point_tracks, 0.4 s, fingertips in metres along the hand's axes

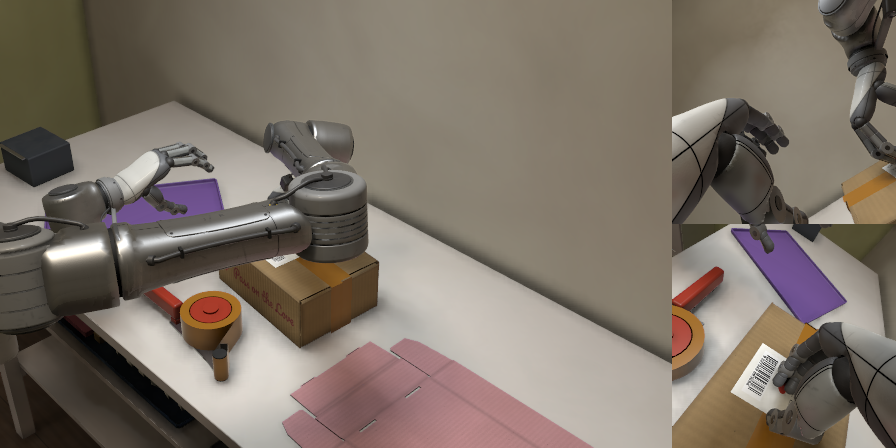R -81 37 1620, 7 93 37, -63 -25 73, 25, tips 15 29 134, 25 70 135, 6 71 135, -11 73 132. L -261 -67 1626, 62 22 75, -46 88 13, 75, tips 11 -5 134, 25 -96 135, 7 -96 135, -11 -97 132. Base. Camera 1046, 1 -84 -55
0: (284.8, 181.0, 1.576)
1: (298.2, 246.5, 1.604)
2: (283.3, 240.0, 1.637)
3 thumb: (0.015, 0.029, 0.134)
4 index: (0.025, 0.070, 0.135)
5 middle: (0.006, 0.071, 0.135)
6 ring: (-0.011, 0.073, 0.132)
10: (140.6, 169.1, 1.536)
11: (180.7, 209.2, 1.632)
12: (203.7, 163.7, 1.620)
13 thumb: (0.011, -0.005, 0.134)
14 index: (0.025, -0.096, 0.135)
15 middle: (0.007, -0.096, 0.135)
16 ring: (-0.011, -0.097, 0.132)
base: (0.000, 0.000, 0.000)

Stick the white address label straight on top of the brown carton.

0: (270.9, 179.9, 1.551)
1: (285.1, 246.7, 1.577)
2: (269.8, 239.8, 1.612)
3 thumb: (0.015, 0.028, 0.134)
4 index: (0.025, 0.073, 0.136)
5 middle: (0.006, 0.073, 0.136)
6 ring: (-0.011, 0.072, 0.131)
10: (141.2, 169.2, 1.536)
11: (181.2, 209.4, 1.633)
12: (204.2, 163.8, 1.621)
